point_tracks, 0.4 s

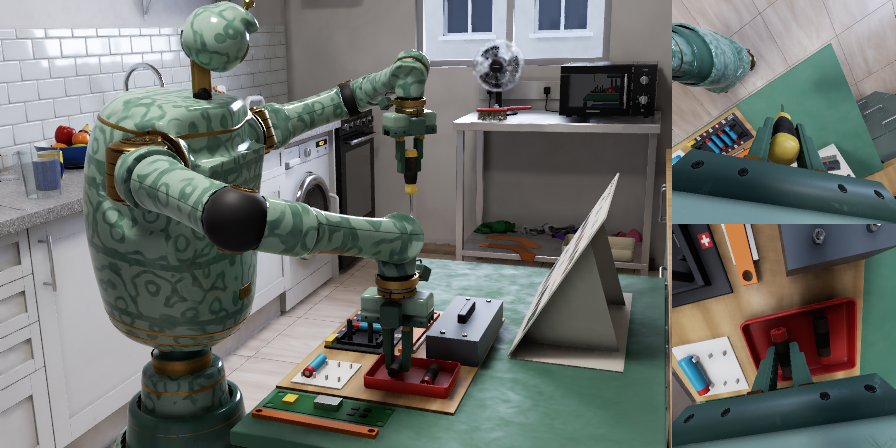R 103 228 1286, 4 97 24, 93 5 -36, 17. L 162 -127 1731, 2 96 29, 92 -13 37, 29. Base. Camera 568, -3 -97 -24
0: (396.0, 292.3, 1.258)
1: (386.6, 360.1, 1.293)
2: (408.2, 362.7, 1.279)
10: (408.7, 111.8, 1.697)
11: (417.9, 164.6, 1.740)
12: (398.3, 166.8, 1.722)
base: (0.000, 0.000, 0.000)

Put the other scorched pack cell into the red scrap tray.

0: (396.0, 297.9, 1.260)
1: (391.6, 366.0, 1.292)
2: (403.3, 367.4, 1.285)
10: (408.7, 111.7, 1.697)
11: (415.9, 164.8, 1.739)
12: (400.3, 166.5, 1.724)
